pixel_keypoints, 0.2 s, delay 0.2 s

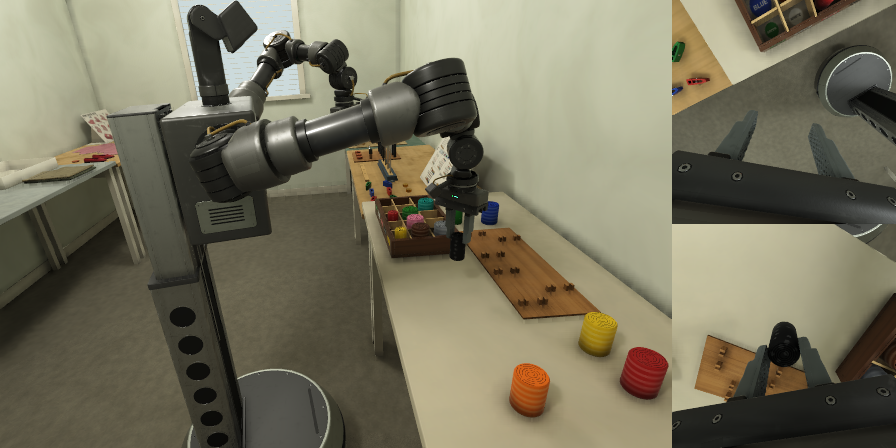R 297 27 917, 7 91 40, -63 -27 72, 35. L 38 -295 1343, 7 91 40, -59 36 -72, 62. Base. Camera 571, -7 -91 -41

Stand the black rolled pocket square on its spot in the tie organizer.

R598428598603496597590489589 L508323500 B500500500
